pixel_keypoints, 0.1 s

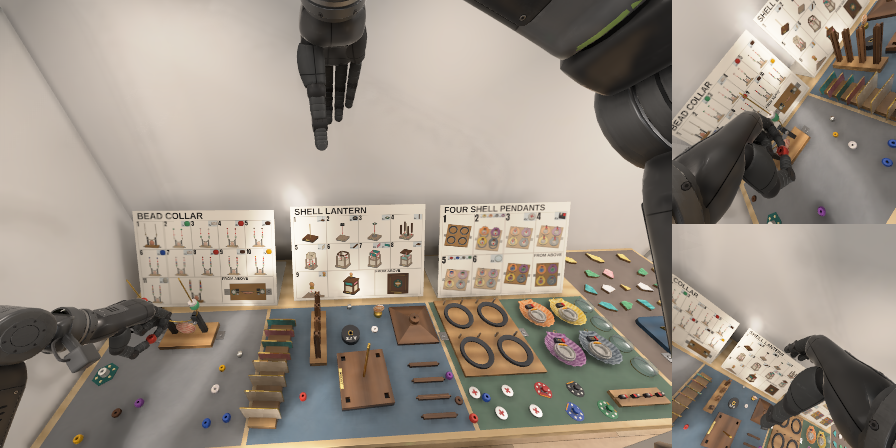R -20 -135 341, 0 80 60, -5 -60 80, 96, tips 15 -12 123, 21 106 124, 4 106 125, -13 107 122, -28 104 102. L -382 245 514, 0 80 60, -36 56 -75, 4, tips 18 -33 106, 18 -60 108, 7 -44 64, -10 -41 58, -22 -41 53. Base. Head -3 36. Camera 676, 0 -80 -60

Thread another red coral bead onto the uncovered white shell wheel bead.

R480184500485374499484338500t500500500 L286580475312644483321633474t500498498i501505498m500500500r499499499l500499499 B500500500
